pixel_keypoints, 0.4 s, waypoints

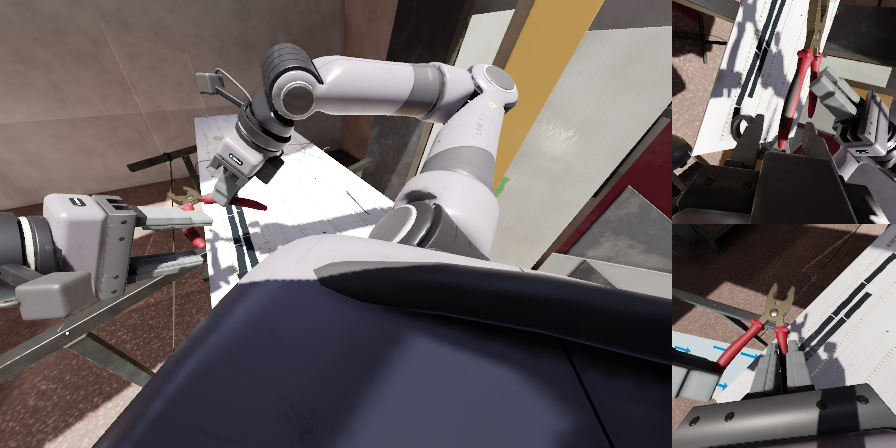R -186 -51 374, -65 54 54, 16 -60 79, 13. L -192 21 302, 49 -3 87, 36 -90 -24, 50. Camera 1312, 0 -80 -60

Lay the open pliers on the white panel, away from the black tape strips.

R448363596412439610418431577 L114549224
